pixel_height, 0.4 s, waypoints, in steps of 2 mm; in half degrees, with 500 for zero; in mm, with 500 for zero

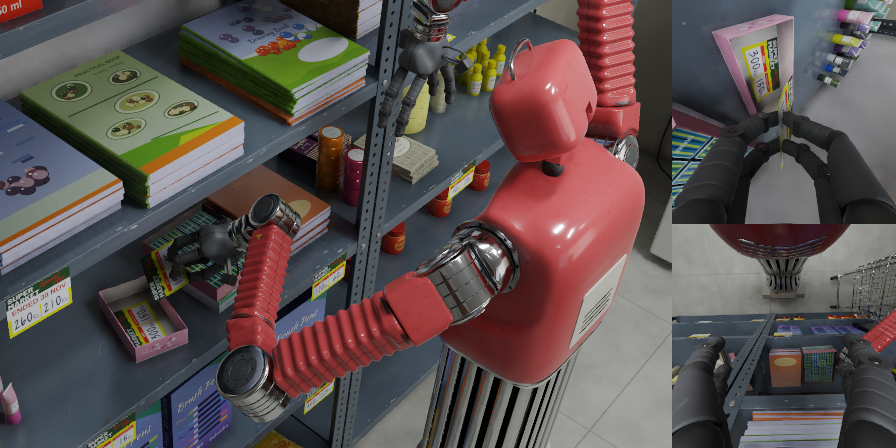R 218 937 1439, 0 100 0, -65 0 -76, 126, tips 18 -74 147, 18 74 147, -18 74 147, -18 -74 147. L -201 1279 1364, -78 62 7, -61 -73 -31, 0, tips 18 3 145, 18 -6 146, -18 -7 146, -18 3 145. Camera 2294, 5 64 76, 100 -8 0

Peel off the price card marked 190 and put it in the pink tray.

R416108678r500500500 L150286495496484477500t500471479i500546458m500544462r500459467
